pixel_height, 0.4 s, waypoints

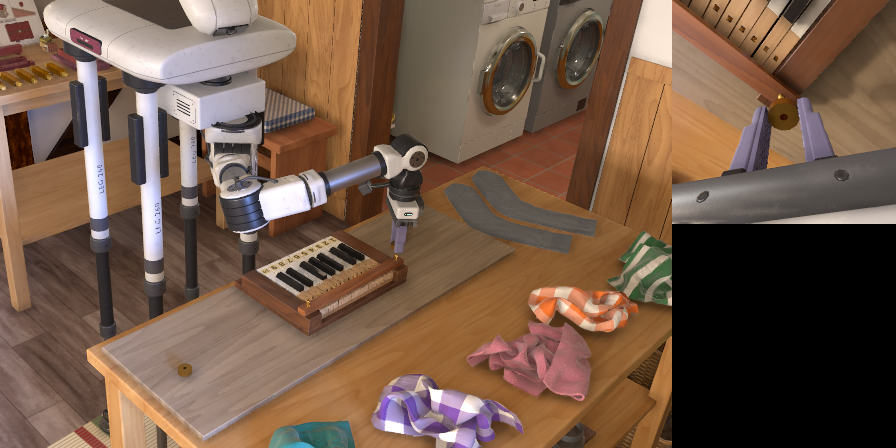R 202 932 1552, 0 100 0, -14 0 99, 26. Base. Camera 1043, 3 50 87, 100 -7 0

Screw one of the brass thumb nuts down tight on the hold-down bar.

R397244106500494500494 B500500500
